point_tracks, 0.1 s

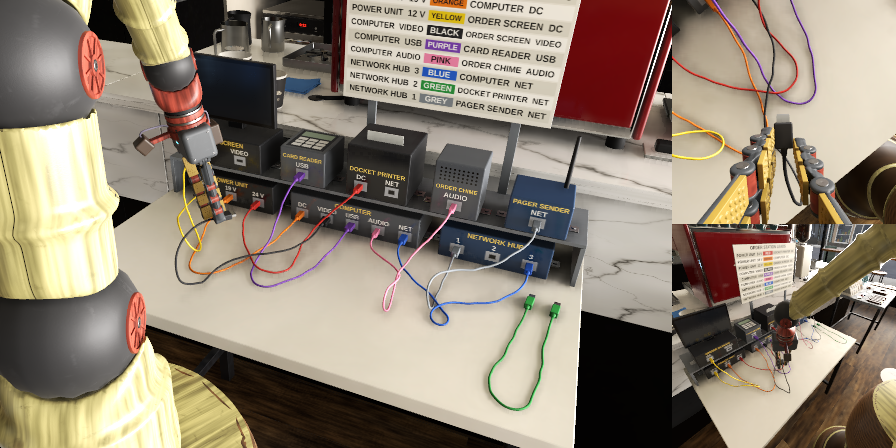R -224 -27 1054, 14 80 58, 52 44 -73, 19. Base. Camera 682, 3 -86 -51
0: (195.8, 151.5, 0.984)
1: (210.1, 204.1, 1.068)
2: (217.6, 213.0, 1.040)
base: (0.000, 0.000, 0.000)

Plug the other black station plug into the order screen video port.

0: (190.2, 139.7, 1.018)
1: (204.3, 192.8, 1.097)
2: (209.6, 196.7, 1.084)
